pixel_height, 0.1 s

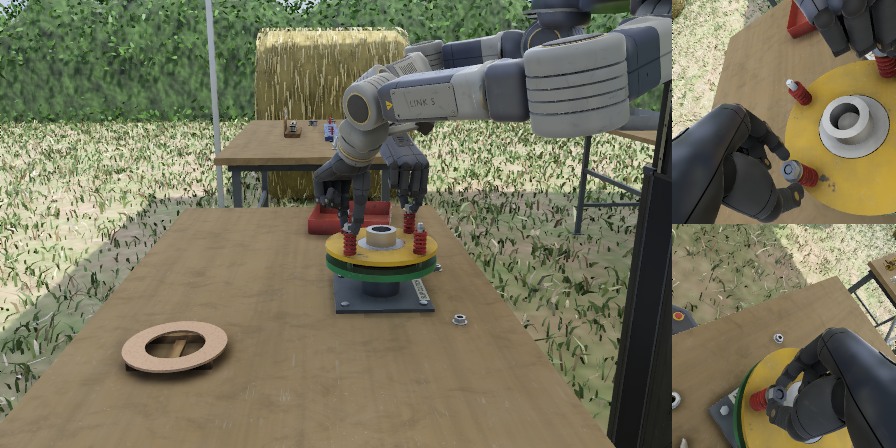R 136 269 1053, -1 100 0, 45 0 -89, 5, tips 15 32 124, 16 62 125, 7 44 69, -10 41 61, -22 40 56. L 21 270 930, 0 100 -1, 40 -1 -91, 15, tips 15 -26 124, 15 -68 125, 6 -43 74, -10 -41 66, -21 -39 60. Base. Camera 424, 0 28 96, 100 1 0

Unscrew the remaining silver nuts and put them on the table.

R409203154501455500495t500505499i501492498m500500500r500500500l500500500 L349222155500544500501t500500500i499500500m500500500r500500500l500500500 B500500500
